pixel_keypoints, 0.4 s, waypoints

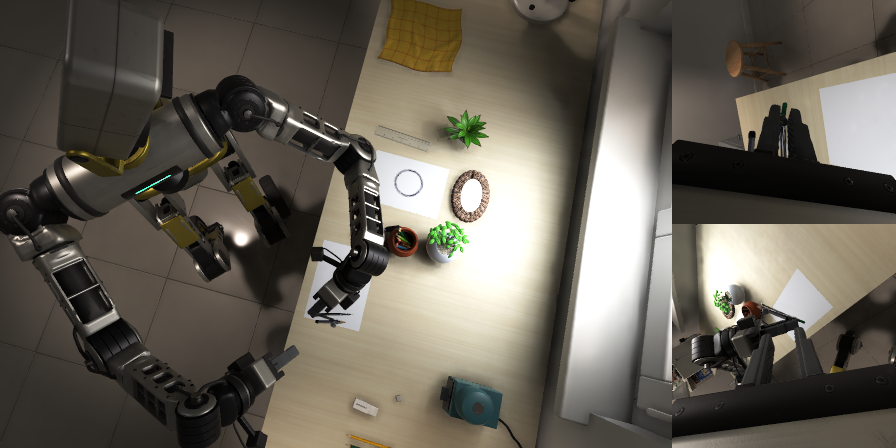R -95 255 757, 52 -17 84, -63 59 51, 25. L -46 196 902, -54 61 58, 50 -32 81, 11. Camera 1803, 0 -19 -98

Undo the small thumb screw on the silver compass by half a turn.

R439729560482674557466686555 L500601495475635496469642503
